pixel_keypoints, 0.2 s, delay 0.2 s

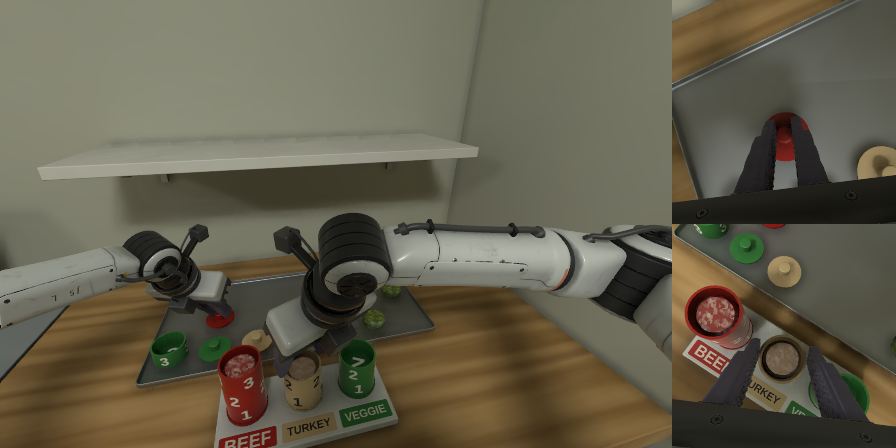R -55 202 443, -27 67 69, 78 -26 56, 57. L -258 192 637, 5 56 83, 100 4 -9, 18. Base. Camera 466, 0 -91 -41

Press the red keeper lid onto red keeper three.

R496608544458680543498647534 L356581426391616437377614438
